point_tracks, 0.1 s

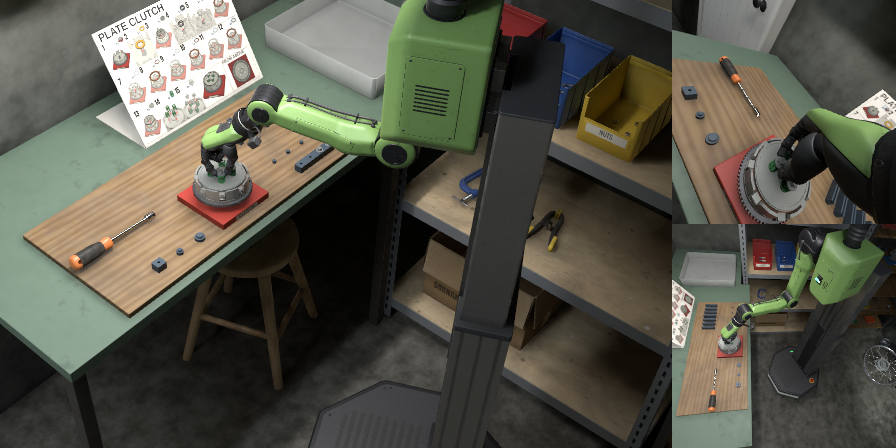R -256 -118 2069, -3 70 71, -98 -18 13, 3, tips 8 35 124, 20 61 125, 7 45 76, -10 41 68. Base. Camera 2317, 4 -73 -69
0: (216.5, 128.0, 1.983)
1: (224.7, 170.6, 2.068)
2: (214.8, 168.8, 2.071)
3: (0.008, 0.035, 0.124)
4: (0.020, 0.061, 0.125)
5: (0.007, 0.045, 0.076)
6: (-0.010, 0.041, 0.068)
base: (0.000, 0.000, 0.000)

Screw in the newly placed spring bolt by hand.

0: (216.4, 128.1, 1.983)
1: (224.2, 170.6, 2.067)
2: (215.3, 169.0, 2.070)
3: (0.017, 0.039, 0.123)
4: (0.016, 0.058, 0.124)
